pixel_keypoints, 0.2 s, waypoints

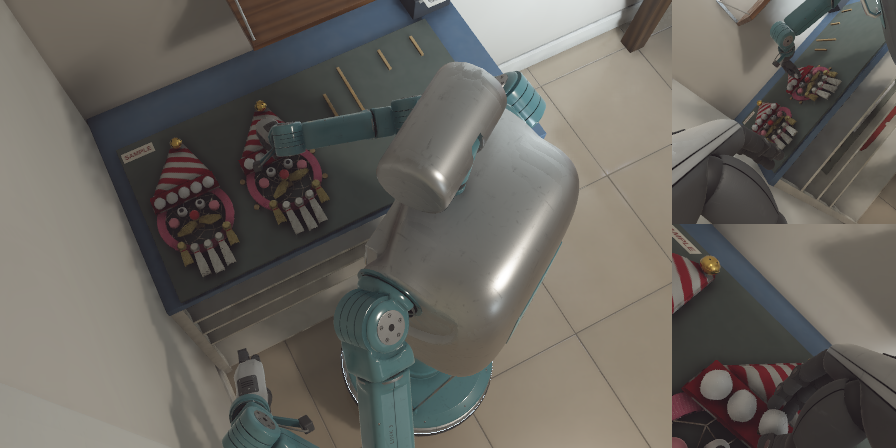R -161 -187 1708, 2 39 92, -47 -81 36, 21, tips 15 28 124, 24 64 126, 6 65 125. L -140 303 1257, 2 39 92, 29 88 -38, 96, tips 15 12 123, 21 -106 124, 4 -106 125. Base. Camera 1553, -2 -39 -92

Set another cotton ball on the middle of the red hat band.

R430351504438395505434383502t501507498i499494498m500497499
